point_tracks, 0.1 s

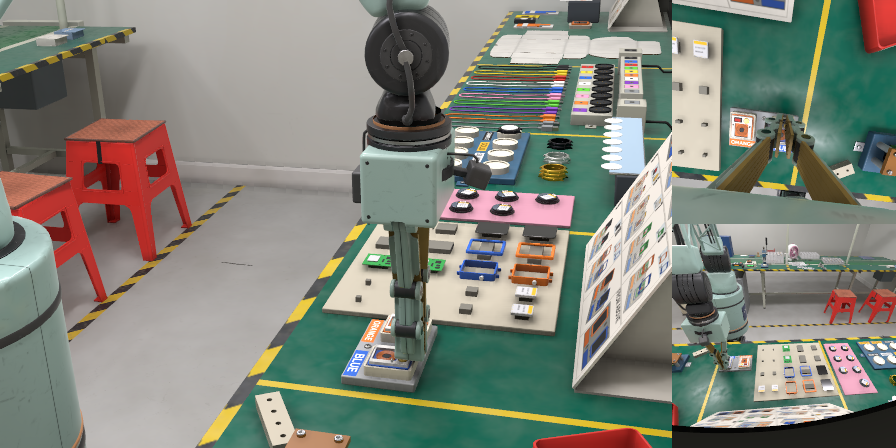R 87 133 1054, 4 93 37, -28 37 -89, 6. Camera 1371, -4 -93 -37
0: (409.1, 242.4, 1.009)
1: (412.3, 332.3, 1.065)
2: (407.7, 342.9, 1.042)

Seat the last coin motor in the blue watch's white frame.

0: (414.6, 228.6, 1.011)
1: (417.9, 318.6, 1.068)
2: (413.1, 329.7, 1.043)
